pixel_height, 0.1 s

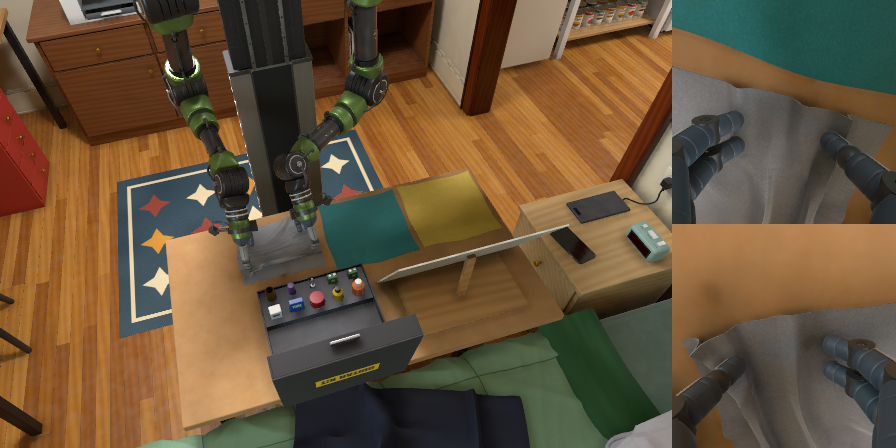R -298 1170 853, 0 100 -1, -15 1 99, 62, tips 0 -40 146, 12 40 147, -12 39 147. L -125 1170 911, 1 100 -2, 42 -2 -91, 61, tips 0 39 146, 12 -40 147, -12 -40 147. Base. Camera 1198, -3 77 63, 100 4 0

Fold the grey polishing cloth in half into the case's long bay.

R247253028500500500493t500503500i500497500m500497500 L307236028500500500491t500496500i500505500m500505500 B500500500
